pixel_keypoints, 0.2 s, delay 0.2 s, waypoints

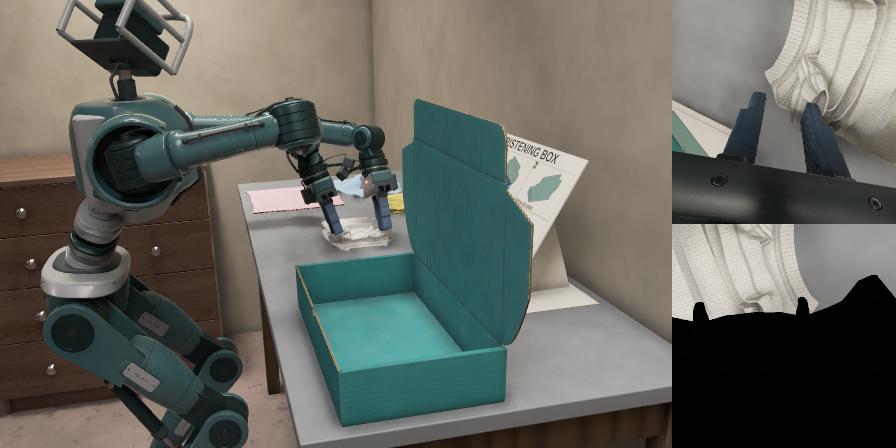R 0 11 1520, 36 93 9, 19 2 -98, 30. L 115 1 1534, 18 98 -6, -18 9 98, 31. Base. Camera 497, -4 -96 -29

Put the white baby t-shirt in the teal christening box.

R483440480500512480504514479 L541430482548508482553504481 B500500500
